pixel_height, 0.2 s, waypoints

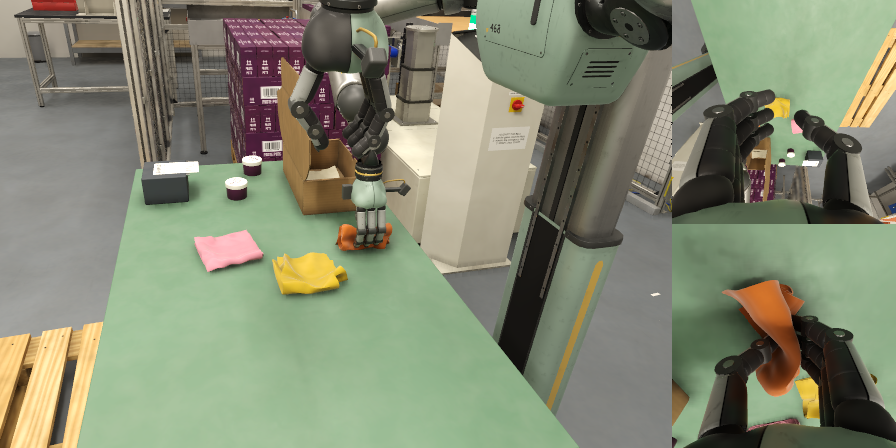R 90 564 969, 2 100 -8, 25 -8 -97, 6, tips 0 -13 145, 23 9 146, 0 11 147, -23 10 147. L 11 189 564, -2 99 13, -97 1 -24, 23, tips 0 21 145, 23 -19 147, 0 -19 146, -23 -19 146. Base. Camera 587, 2 48 88, 100 -4 0

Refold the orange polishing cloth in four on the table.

R363237021499500500524t500485500i500517501m500515500r500516500 L337135399498500500501t500500500i500500500m500500500r500500500 B500500500
